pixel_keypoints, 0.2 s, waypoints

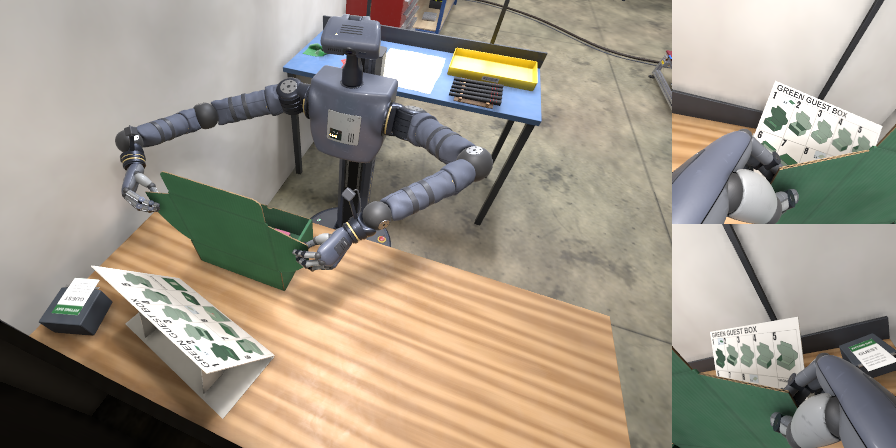R -517 -59 961, 76 64 15, -45 67 -58, 0, tips 15 39 124, 21 52 125, 4 52 125, -13 52 122, -28 51 110. L -96 73 863, -85 14 51, 26 -73 63, 0, tips 15 -38 124, 21 -51 125, 4 -51 125, -12 -52 122, -28 -49 110. Base. Camera 962, 2 -65 -76

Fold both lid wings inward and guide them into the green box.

R288426504326462505319472500t501515494i499492497m500496498r501497499l500500500 L502530505465534503462543503t501483494i499509497m499504498r500503499l500500500 B500500500
